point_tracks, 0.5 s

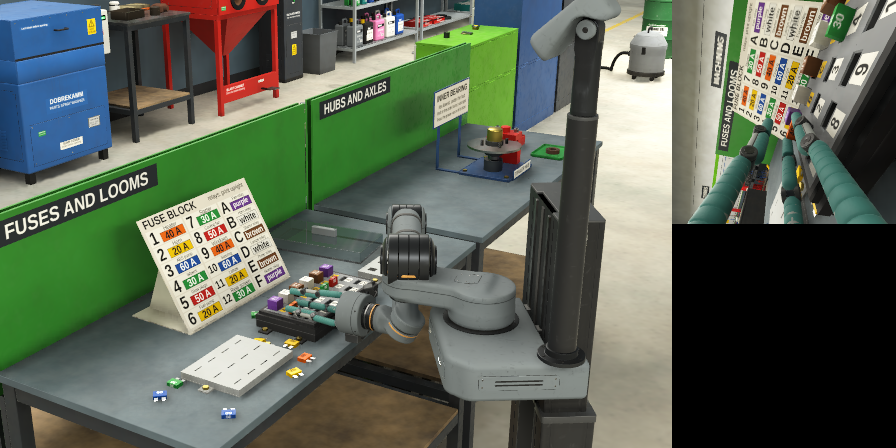R -98 188 2310, -86 -13 49, 46 22 86, 34. Base. Camera 1875, 0 -94 -35
0: (337.4, 308.9, 2.252)
1: (289.5, 298.6, 2.287)
2: (300.3, 301.9, 2.333)
base: (0.000, 0.000, 0.000)

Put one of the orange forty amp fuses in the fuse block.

0: (337.9, 311.2, 2.253)
1: (289.0, 300.7, 2.285)
2: (302.1, 304.8, 2.340)
